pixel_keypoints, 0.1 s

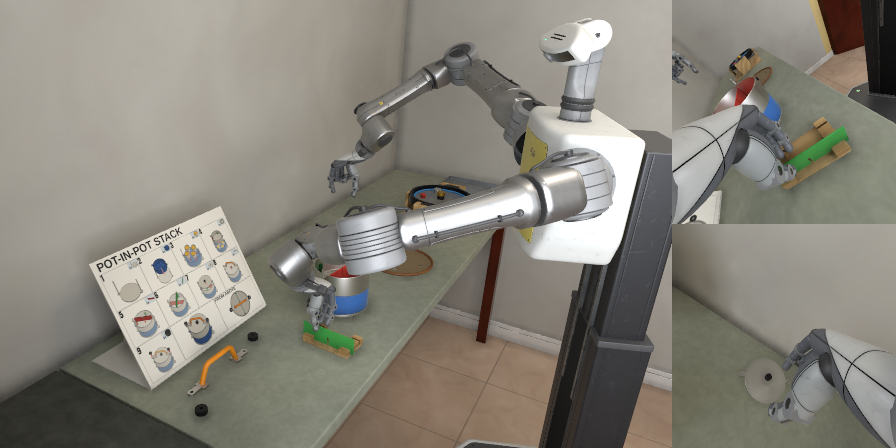R 22 -106 1812, -3 92 38, -84 -23 48, 36, tips 13 15 134, 17 87 136, 7 47 80, -11 43 72. L -39 243 1390, -4 92 39, -53 31 -79, 18, tips 16 -33 134, 26 -68 135, 7 -68 136, -11 -44 71. Base. Camera 822, 4 -92 -39

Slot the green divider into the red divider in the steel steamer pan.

R507396500t500500500i500500500m500500500r500500500 L485590505t500500500i501500500r500500499 B500500500
